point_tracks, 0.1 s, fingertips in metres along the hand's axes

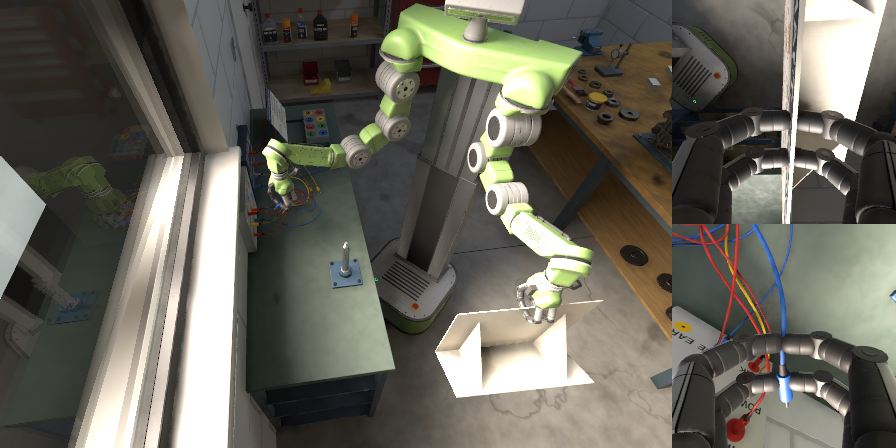R -202 -77 1413, -1 65 76, 73 53 -44, 0, tips 19 -7 130, 18 6 129, -18 10 129, -18 -11 129. L 550 244 1043, 1 63 77, 10 77 -63, 0, tips 18 13 129, 18 -2 128, -18 -2 129, -18 13 129. Base. Camera 1250, -1 -63 -78
0: (279.9, 180.4, 1.322)
1: (281.3, 201.9, 1.418)
2: (284.7, 204.5, 1.409)
3 thumb: (0.019, -0.007, 0.130)
4 index: (0.018, 0.006, 0.129)
5 middle: (-0.018, 0.010, 0.129)
6 ring: (-0.018, -0.011, 0.129)
10: (545.5, 287.6, 0.950)
11: (528.7, 311.6, 1.037)
12: (525.7, 305.2, 1.050)
13 thumb: (0.018, 0.013, 0.129)
14 index: (0.018, -0.002, 0.128)
15 middle: (-0.018, -0.002, 0.129)
16 ring: (-0.018, 0.013, 0.129)
base: (0.000, 0.000, 0.000)

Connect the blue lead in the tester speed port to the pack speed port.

0: (273.5, 175.6, 1.339)
1: (275.7, 196.5, 1.437)
2: (277.5, 199.9, 1.425)
3 thumb: (0.018, 0.013, 0.113)
4 index: (0.018, -0.024, 0.102)
5 middle: (-0.018, -0.019, 0.106)
6 ring: (-0.018, 0.019, 0.105)
10: (545.7, 287.3, 0.950)
11: (528.9, 311.5, 1.036)
12: (525.9, 305.1, 1.049)
13 thumb: (0.018, 0.002, 0.122)
14 index: (0.018, 0.014, 0.115)
15 middle: (-0.018, 0.014, 0.116)
16 ring: (-0.018, -0.005, 0.116)
